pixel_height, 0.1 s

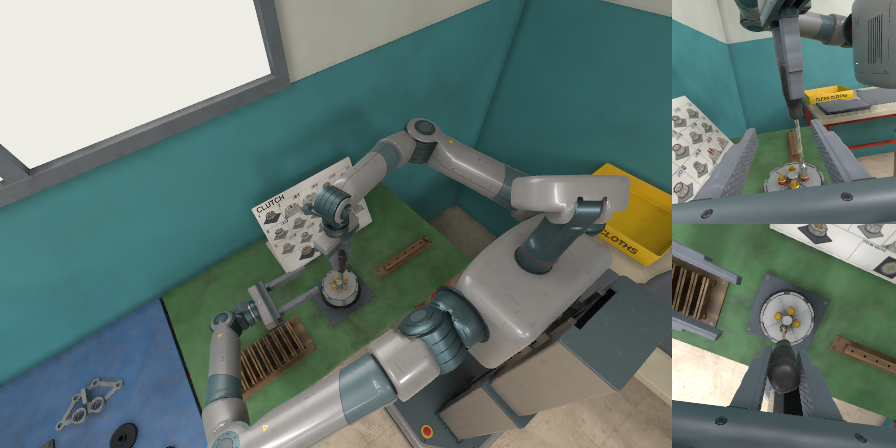R -47 796 462, 0 100 0, 66 0 75, 33. L -147 834 424, 84 3 54, 54 0 -84, 70. Base. Camera 1065, -6 80 60, 100 8 0

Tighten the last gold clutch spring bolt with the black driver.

R339260269500543500467 B500500500
